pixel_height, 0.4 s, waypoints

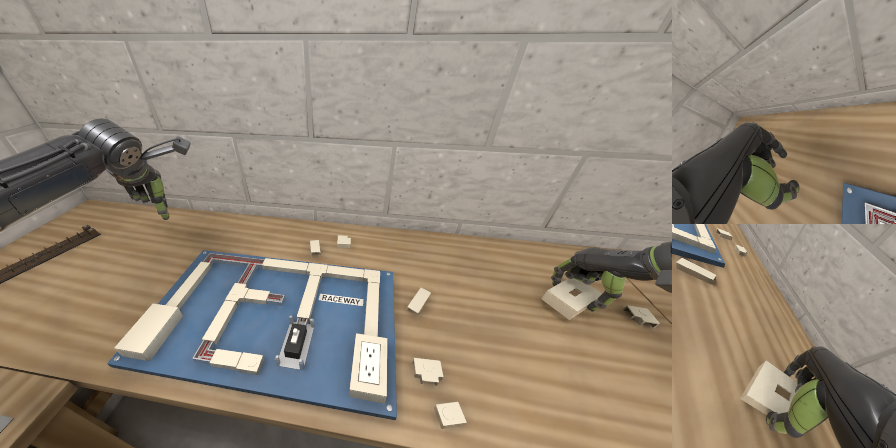R 508 445 352, 0 100 0, -44 0 90, 35, tips 15 12 124, 14 79 125, 7 44 63, -10 41 57, -22 41 51. L -422 346 527, 0 100 0, 52 1 -86, 22, tips 15 -21 124, 15 -73 125, 6 -43 74, -10 -40 66, -21 -39 59. Base. Camera 498, 0 60 80, 100 0 0

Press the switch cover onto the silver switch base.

R560275117500487500485t501525496i503476495m500501499r500501499l500500500 L163208152500500500499t500500499i500500500m500500500r500500500l500500500 B500500500
